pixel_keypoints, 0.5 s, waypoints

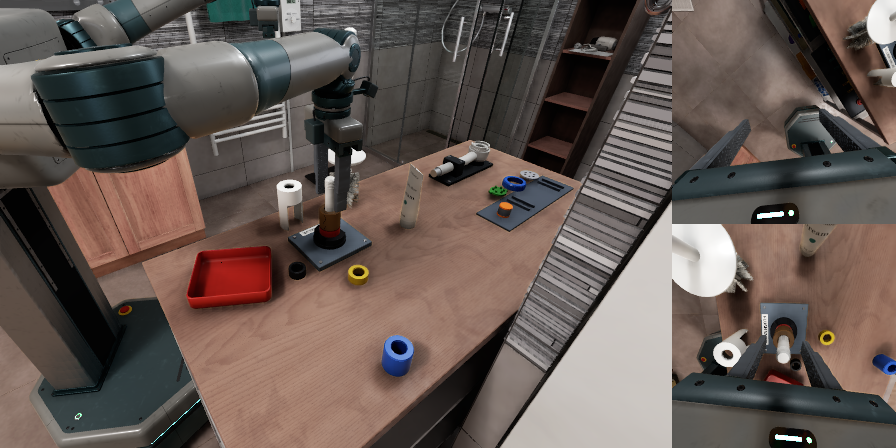R -11 -57 698, -2 81 59, 50 52 -69, 65. L -171 -400 946, -2 81 59, 14 59 -80, 128. Camera 491, 2 -81 -59

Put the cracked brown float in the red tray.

R494412549484475543503505546 L433205500436290500437270500
